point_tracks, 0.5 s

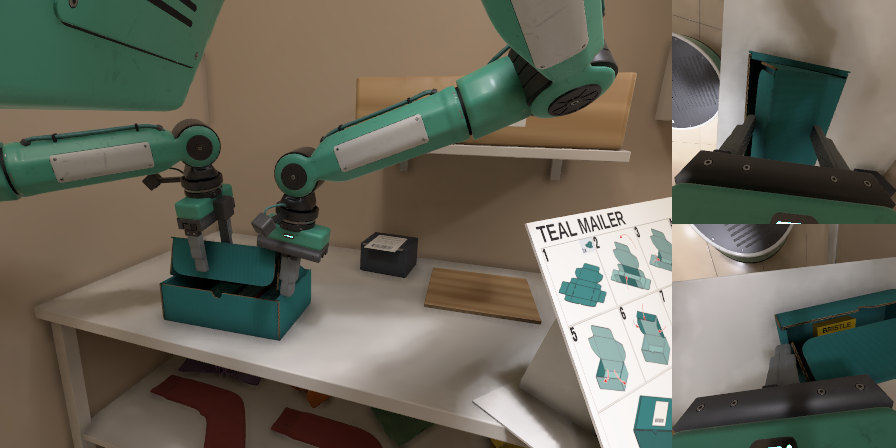R -84 111 699, -15 93 35, -95 -24 23, 0. L -227 55 750, 3 91 42, 28 -41 87, 76. Base. Camera 377, 2 -97 -26
0: (294.6, 222.9, 0.657)
1: (292.0, 288.2, 0.696)
2: (281.5, 285.0, 0.701)
10: (203.3, 192.0, 0.700)
11: (227.3, 240.8, 0.792)
12: (199.3, 265.1, 0.708)
base: (0.000, 0.000, 0.000)

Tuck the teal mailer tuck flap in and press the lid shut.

0: (294.6, 228.0, 0.659)
1: (292.6, 292.9, 0.698)
2: (282.1, 289.8, 0.703)
10: (201.9, 205.7, 0.700)
11: (226.0, 252.7, 0.793)
12: (198.0, 278.5, 0.709)
